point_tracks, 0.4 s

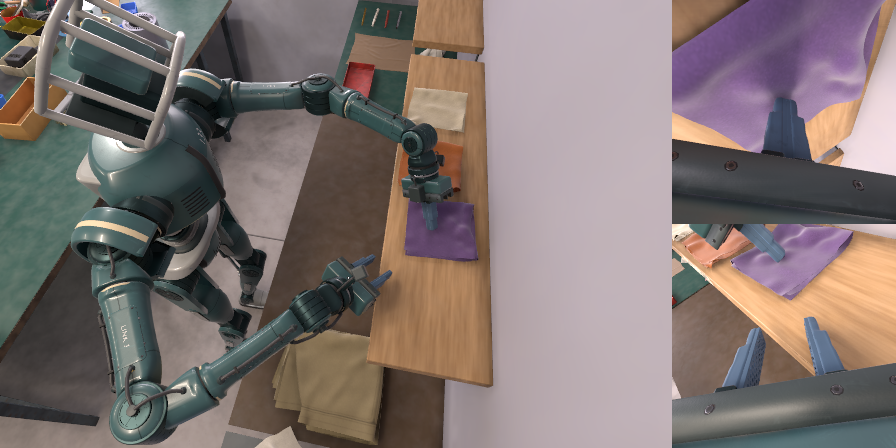R 92 96 807, 66 -29 69, 68 63 -38, 40. L 232 0 892, 23 89 40, 61 18 -77, 0. Base. Camera 1929, 0 -53 -85
0: (341.2, 289.7, 0.724)
1: (367.2, 257.7, 0.819)
2: (387.0, 276.4, 0.795)
10: (423.9, 176.7, 0.845)
11: (434.2, 223.9, 0.884)
12: (427.5, 222.4, 0.900)
base: (0.000, 0.000, 0.000)

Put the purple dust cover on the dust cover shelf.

0: (341.1, 289.8, 0.724)
1: (367.1, 257.8, 0.819)
2: (387.0, 276.4, 0.795)
10: (419.1, 176.6, 0.847)
11: (429.7, 223.7, 0.886)
12: (422.9, 222.2, 0.902)
